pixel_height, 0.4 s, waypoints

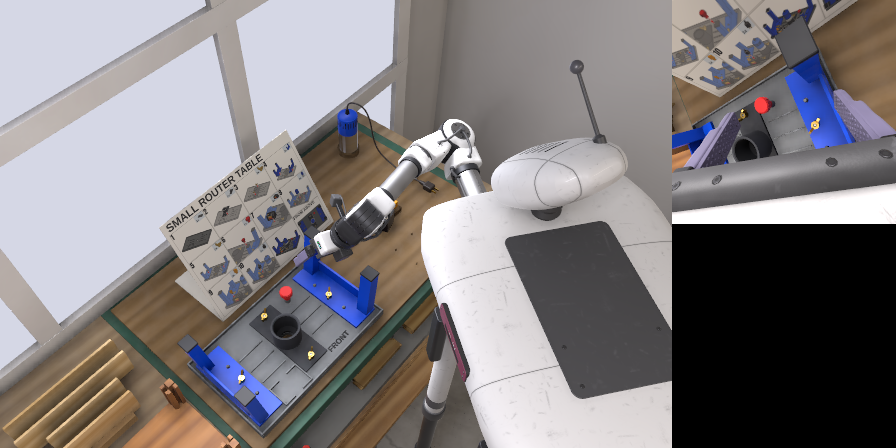R -89 1222 883, -50 84 20, 77 33 54, 105. Base. Camera 1392, -3 78 62, 100 4 0

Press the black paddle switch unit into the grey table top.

R355222175484549498500 B500500500
